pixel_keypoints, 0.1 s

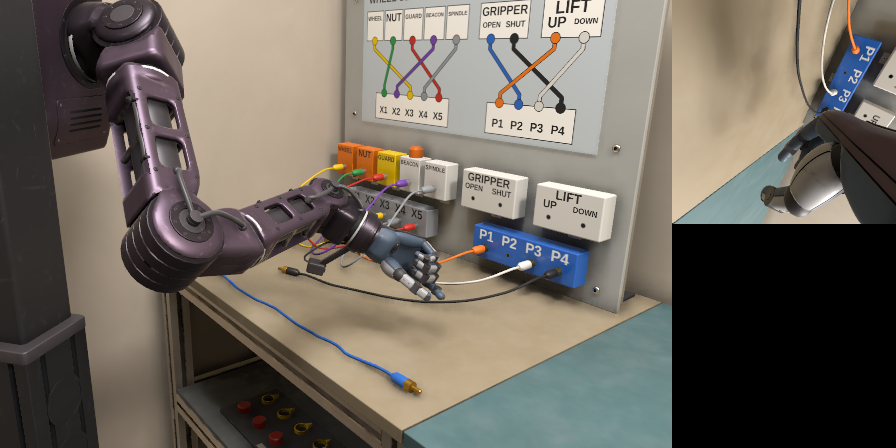R 136 99 835, 60 63 -50, 60 6 80, 17, tips 12 19 104, 13 60 105, 5 36 62, -8 34 56, -18 33 50. Base. Camera 408, 1 -96 -28

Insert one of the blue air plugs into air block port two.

R527538436566642437585633439i500500500m500500500r500499500l501500499
